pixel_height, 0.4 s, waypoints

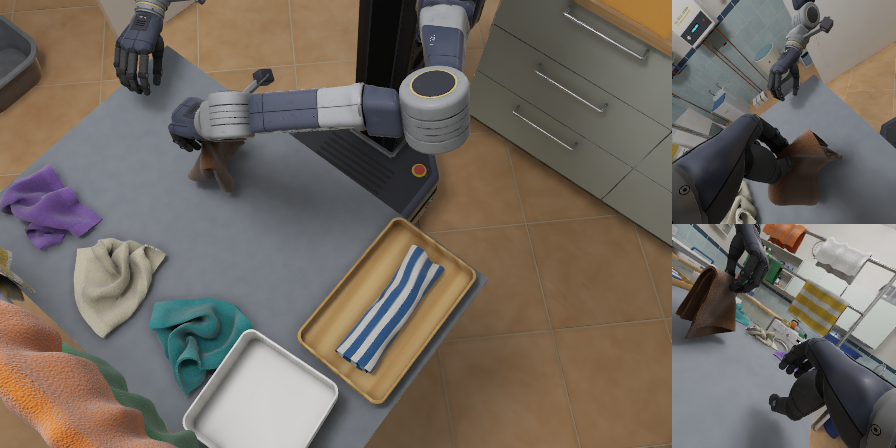R -389 1018 726, -7 82 -57, -20 -58 -79, 41, tips 15 19 124, 21 75 125, 4 75 125, -12 75 122, -27 77 110. L -239 944 556, -1 100 2, 79 2 -61, 3, tips 17 -39 124, 20 -58 126, 4 -56 125, -13 -50 121, -28 -52 109. Base. Camera 1099, 0 93 37, 100 0 0

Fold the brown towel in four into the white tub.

R149083081500500500501t500500500m500500500r500500500l500500500 L207136155500500500497t503467483i499521491m500510495r500500500 B500500500
